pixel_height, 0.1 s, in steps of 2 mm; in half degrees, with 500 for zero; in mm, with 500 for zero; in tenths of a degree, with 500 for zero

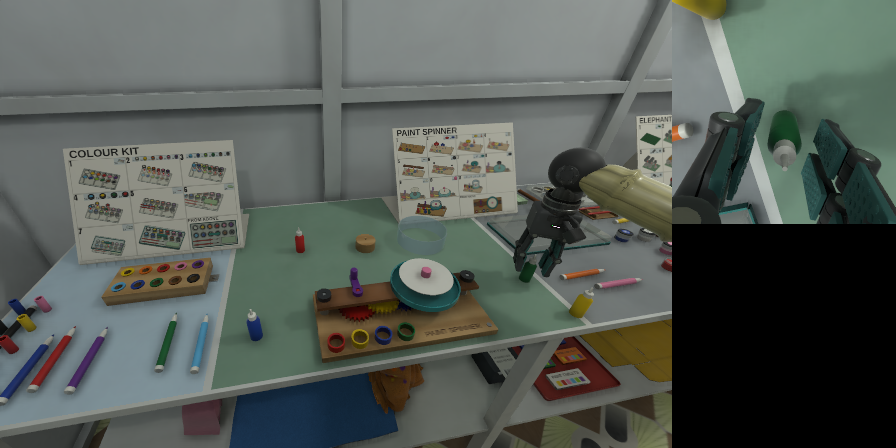R 466 450 531, 0 100 0, -94 0 34, 43. Base. Camera 1305, 0 54 84, 100 0 0

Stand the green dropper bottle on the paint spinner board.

R530263424500500500500 B500500500
